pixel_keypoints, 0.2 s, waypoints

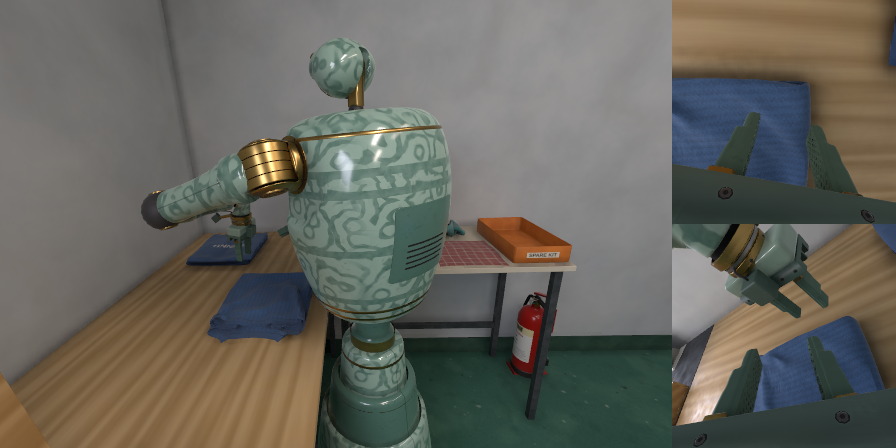R -184 30 1095, -88 46 -14, -7 15 99, 45. L -322 105 1115, -5 92 40, 25 -37 89, 45. Base. Camera 1357, -4 -95 -31

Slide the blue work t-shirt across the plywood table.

R484493518455523536458522535 L405496500 B500500500
